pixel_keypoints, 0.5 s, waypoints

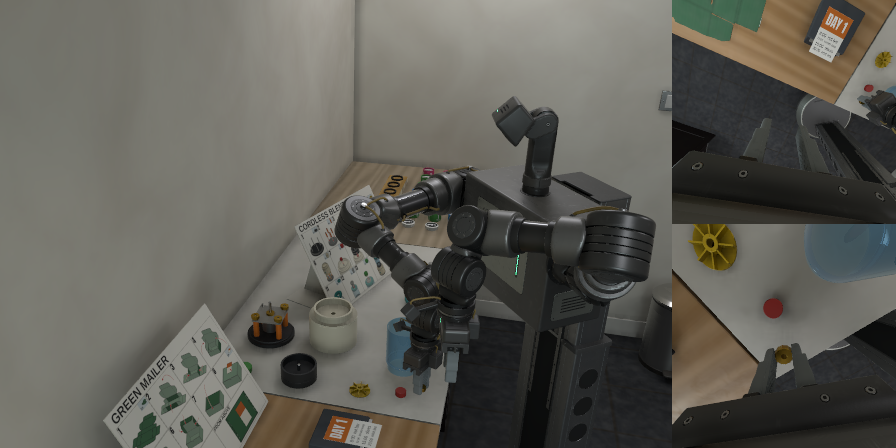R 210 399 1627, 0 91 41, 61 -33 72, 22. L 215 272 1248, 0 91 41, 9 -41 91, 35. Base. Camera 1092, 0 -91 -42

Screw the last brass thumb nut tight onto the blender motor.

R521605528518669532523663522 L616632501611699500613726500 B500500500
